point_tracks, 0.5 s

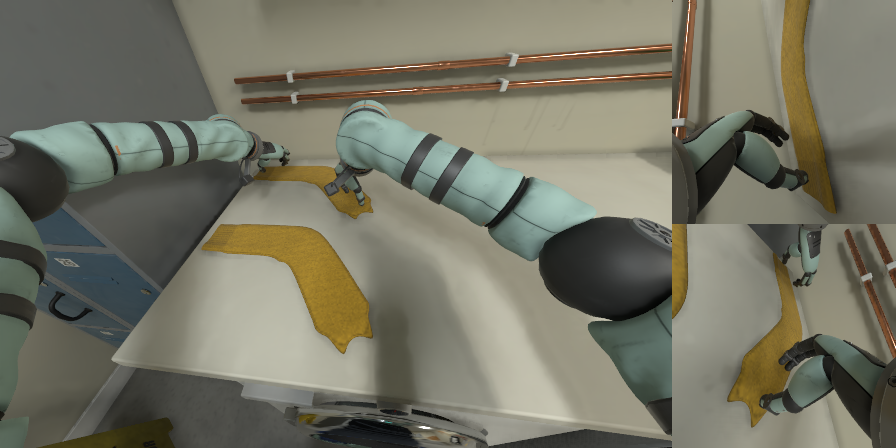R 41 -68 513, 30 62 73, -44 -58 68, 47, tips 13 9 104, 18 69 105, 4 69 105. L -182 -169 650, -26 21 94, -83 45 -33, 47, tips 13 -10 104, 18 -69 105, 3 -69 105. Base. Head 15 24. Camera 330, -8 -73 -67
0: (337.6, 148.4, 0.426)
1: (360.7, 200.9, 0.490)
2: (346.2, 186.5, 0.536)
3: (0.013, 0.009, 0.104)
4: (0.018, 0.069, 0.105)
5: (0.004, 0.069, 0.105)
10: (272.2, 142.1, 0.537)
11: (261.4, 169.0, 0.639)
12: (282.9, 160.6, 0.661)
13: (0.013, -0.010, 0.104)
14: (0.018, -0.069, 0.105)
15: (0.003, -0.069, 0.105)
base: (0.000, 0.000, 0.000)
head: (0.260, 0.419)

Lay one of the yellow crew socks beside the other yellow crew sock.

0: (337.7, 154.6, 0.434)
1: (360.4, 205.1, 0.499)
2: (346.2, 190.5, 0.544)
10: (272.0, 147.3, 0.546)
11: (262.5, 173.0, 0.650)
12: (283.2, 164.2, 0.671)
13: (0.013, -0.009, 0.104)
14: (0.018, -0.070, 0.105)
15: (0.003, -0.070, 0.105)
base: (0.000, 0.000, -0.001)
head: (0.260, 0.421)
